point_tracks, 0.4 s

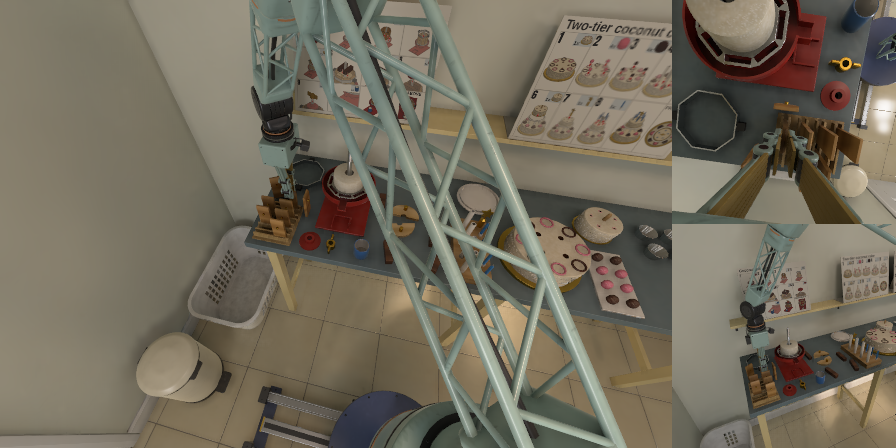R -163 -116 994, 0 59 81, -22 79 -57, 9. Base. Camera 844, 0 -59 -81
0: (283.6, 164.1, 0.897)
1: (289.9, 187.0, 1.003)
2: (287.2, 193.0, 0.986)
base: (0.000, 0.000, 0.000)

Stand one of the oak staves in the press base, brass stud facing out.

0: (283.6, 162.4, 0.892)
1: (289.5, 186.6, 0.994)
2: (287.7, 190.7, 0.983)
